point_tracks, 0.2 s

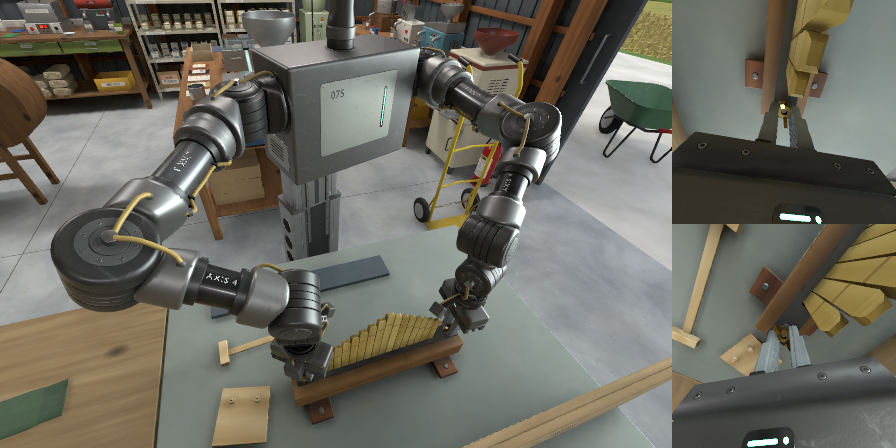R -67 316 644, -2 74 67, 93 26 -25, 16. L 276 247 732, -3 74 68, -25 -66 71, 16. Base. Camera 769, 3 -74 -67
0: (300.4, 345.0, 0.563)
1: (295.9, 368.2, 0.648)
2: (311.2, 374.5, 0.639)
10: (465.0, 296.8, 0.651)
11: (445.5, 318.5, 0.745)
12: (453.0, 331.8, 0.719)
base: (0.000, 0.000, 0.000)

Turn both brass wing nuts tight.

0: (300.3, 345.7, 0.562)
1: (300.1, 368.6, 0.648)
2: (306.5, 375.3, 0.638)
10: (464.4, 296.7, 0.651)
11: (448.6, 321.4, 0.739)
12: (449.3, 328.8, 0.725)
